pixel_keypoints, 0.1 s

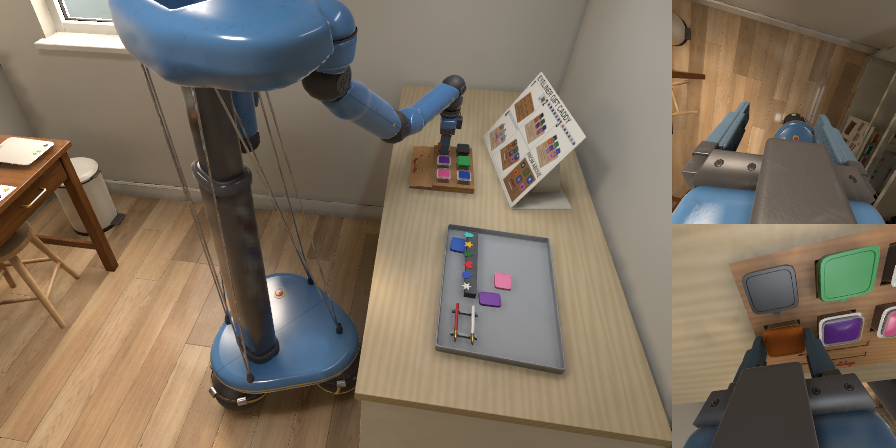R 384 -278 1716, 2 74 67, -17 66 -73, 54. L -353 -468 1841, -4 52 85, 99 11 -2, 94. Base. Camera 1840, -1 -74 -67

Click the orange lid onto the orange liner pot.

R611335499607373497606387501 L402278500421317500392313500 B500500500
